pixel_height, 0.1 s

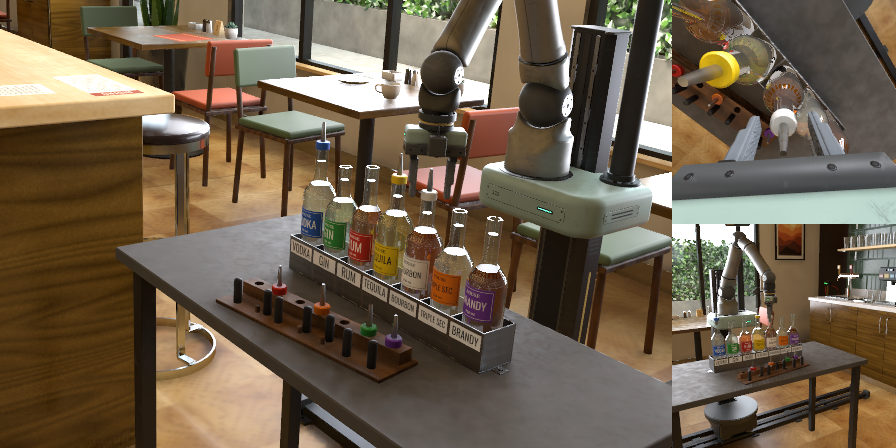R 206 470 1609, 0 100 0, 100 0 1, 54. Base. Camera 749, 2 32 95, 100 -6 0

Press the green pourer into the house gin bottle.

R429189282 B500500500
